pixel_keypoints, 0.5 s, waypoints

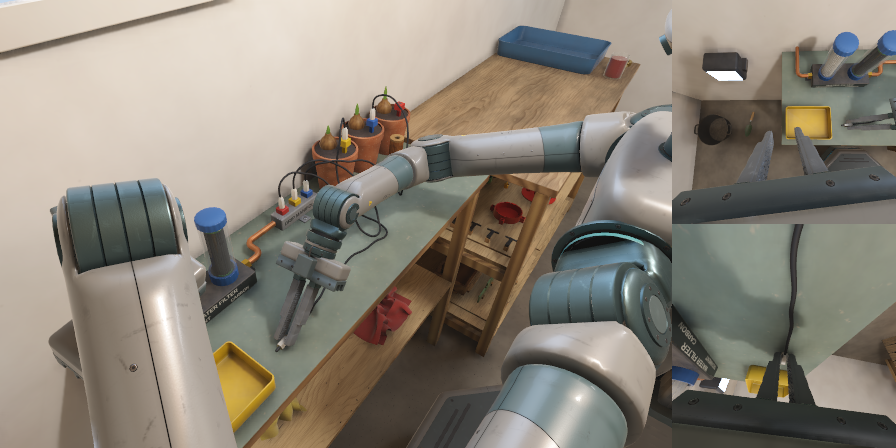R -94 209 793, -37 93 3, 85 35 -41, 13. L -217 167 485, -27 62 74, 50 -56 66, 39. Base. Camera 691, 0 -76 -65

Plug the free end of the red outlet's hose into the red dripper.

R469509464443597468454603477 L303645501332684503289749497 B499500500
